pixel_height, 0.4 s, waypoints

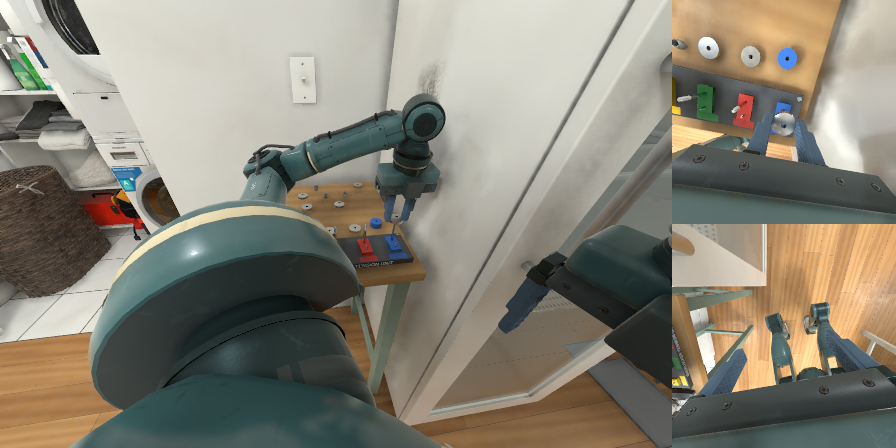R 205 213 72, 0 100 0, 43 0 -90, 110. L 137 283 422, -2 99 12, 99 0 14, 31. Base. Head 65 36. Camera 380, 0 59 81, 100 0 0

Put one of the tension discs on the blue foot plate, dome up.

L395217090500500500492 B500500500 E500500
